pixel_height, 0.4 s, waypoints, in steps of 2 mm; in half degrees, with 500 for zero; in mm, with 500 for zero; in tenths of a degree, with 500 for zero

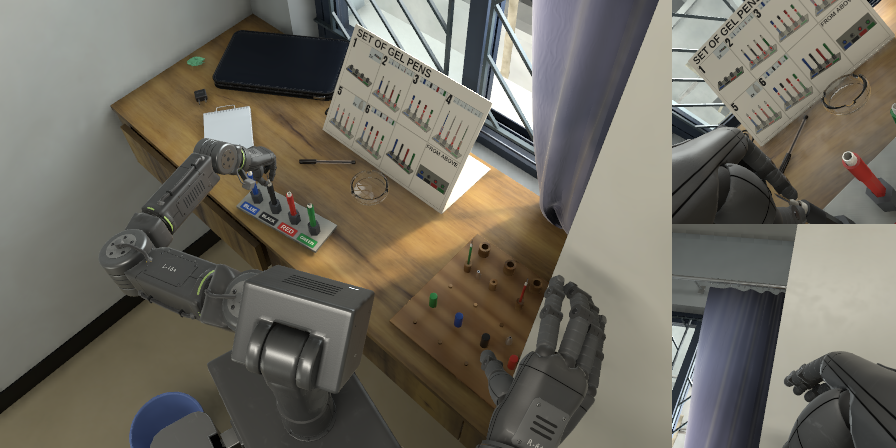R 123 525 248, 10 42 90, 57 -76 29, 81, tips 13 -10 103, 18 89 104, 3 90 105, -11 90 102, -24 88 86. L -251 1151 940, 3 100 4, -65 5 -76, 0, tips 13 -28 104, 14 -46 106, 5 -36 61, -8 -34 54, -18 -33 49. Base. Camera 2165, -7 82 57, 100 8 0

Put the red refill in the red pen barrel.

R523324820500500500500t500500500 L268178507500500500507t500503500i499493500m500500501r500500501l500500501 B500500500
